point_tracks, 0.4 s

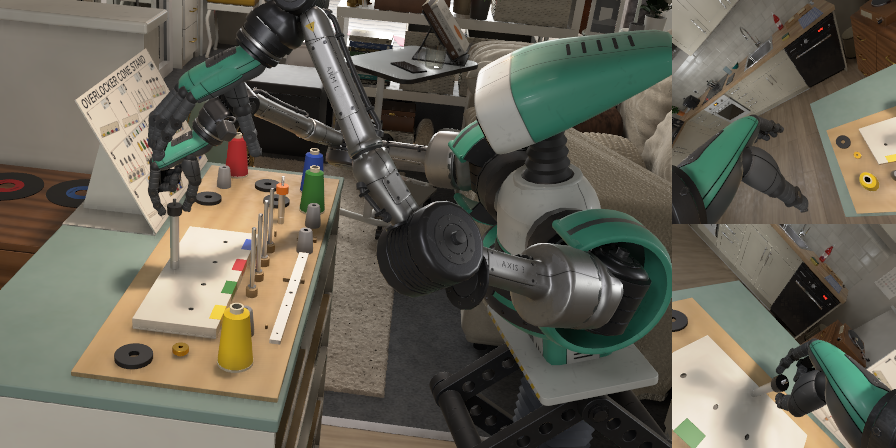R -279 -31 1454, -8 90 42, -99 -2 -15, 15, tips 7 26 124, 23 66 126, 7 45 69, -10 41 62, -22 40 56. L -160 -96 1057, -8 90 43, 99 1 17, 96, tips 15 12 123, 21 -106 124, 4 -106 125, -13 -107 122, -28 -104 102. Base. Camera 1627, 8 -90 -43
0: (172.4, 139.1, 1.404)
1: (183.0, 205.2, 1.457)
2: (162.4, 204.9, 1.451)
3: (0.007, 0.026, 0.124)
4: (0.023, 0.066, 0.126)
5: (0.007, 0.045, 0.069)
6: (-0.010, 0.041, 0.062)
7: (-0.022, 0.040, 0.056)
10: (208.0, 51.1, 1.005)
11: (253.2, 146.8, 1.066)
12: (159.4, 144.9, 1.047)
13: (0.015, 0.012, 0.123)
14: (0.021, -0.106, 0.124)
15: (0.004, -0.106, 0.125)
16: (-0.013, -0.107, 0.122)
17: (-0.028, -0.104, 0.102)
base: (0.000, 0.000, 0.000)

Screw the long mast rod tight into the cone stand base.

0: (172.3, 139.0, 1.404)
1: (178.6, 205.0, 1.456)
2: (166.7, 204.8, 1.453)
3: (0.011, 0.046, 0.122)
4: (0.023, 0.045, 0.121)
7: (-0.021, 0.040, 0.056)
10: (208.1, 51.1, 1.005)
11: (253.3, 146.8, 1.066)
12: (159.4, 144.9, 1.047)
